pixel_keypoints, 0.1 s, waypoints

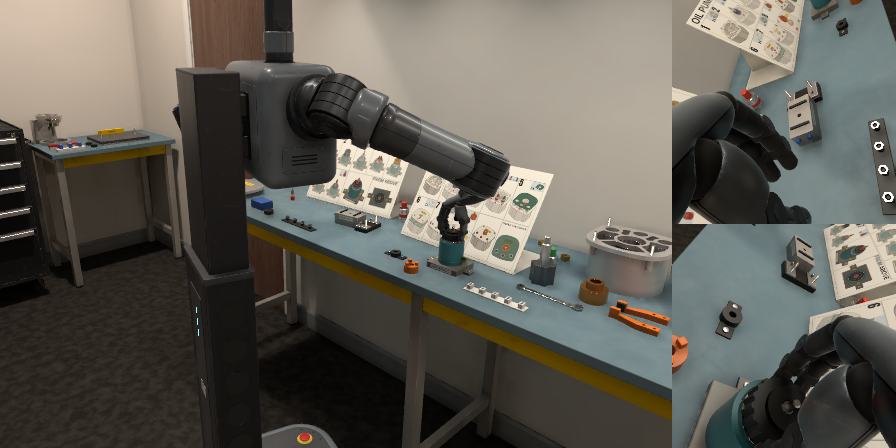R 328 24 1479, -1 94 33, -49 -29 82, 48, tips 16 14 124, 26 79 125, 6 79 125, -13 41 60. L -169 -234 1861, -1 94 33, -95 -12 30, 32, tips 16 -23 124, 26 -70 125, 6 -71 125, -13 -40 66. Base. Camera 1443, 1 -94 -34

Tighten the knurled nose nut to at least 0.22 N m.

R620452499620518502611508497t502522497i499488499m500488498r500501498 L451349500444399501460400499t500500500i500500499m500501499r500500500 B500500500
